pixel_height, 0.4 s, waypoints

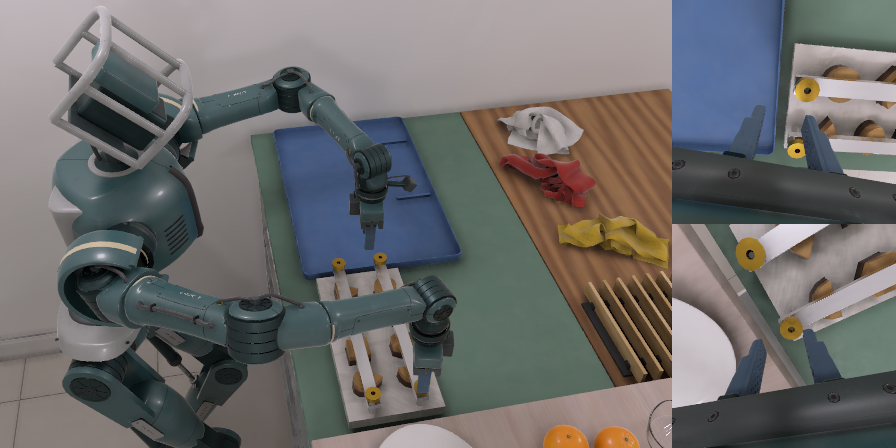R 164 1107 789, 1 100 -1, 7 1 100, 42. L 77 1110 1157, -1 100 -1, 4 -1 -100, 41. Base. Camera 1239, 0 68 73, 100 0 0

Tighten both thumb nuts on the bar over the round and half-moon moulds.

R421377124500499500500 L376242128501391500500 B500500500
